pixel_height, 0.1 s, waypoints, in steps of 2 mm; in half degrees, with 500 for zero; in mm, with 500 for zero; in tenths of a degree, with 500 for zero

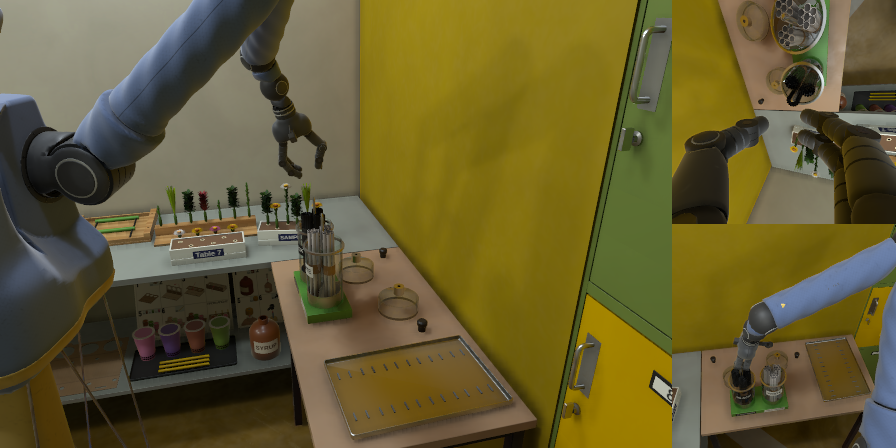R -93 422 1421, 28 92 27, -96 29 -1, 40, tips 0 -32 177, 15 31 178, -15 30 178. Base. Camera 1603, -1 39 92, 100 2 0

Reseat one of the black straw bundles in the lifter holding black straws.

R305173578480463477499t500500500i500500500m500500500 B500500500
